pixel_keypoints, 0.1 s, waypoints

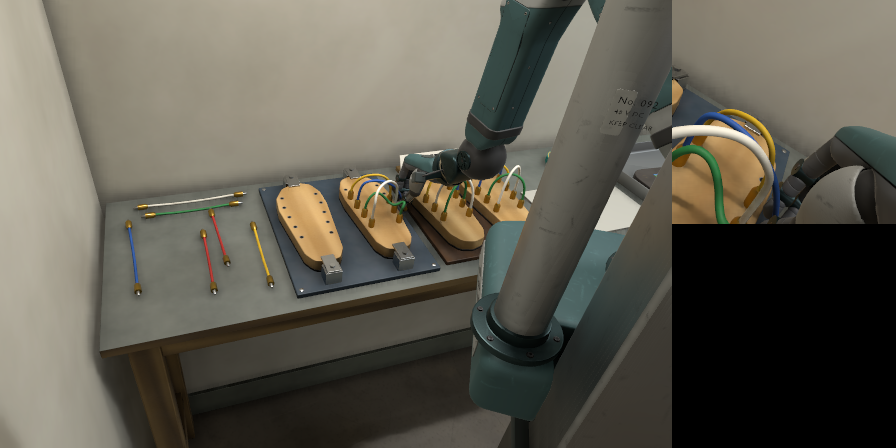R 134 -51 1011, -30 68 67, -21 -73 65, 0, tips 16 39 125, 21 54 125, 4 54 124. Base. Camera 612, 6 -79 -61

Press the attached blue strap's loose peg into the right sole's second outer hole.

R590382490566456493564449489t500502500i500496499m501495497 B500500500
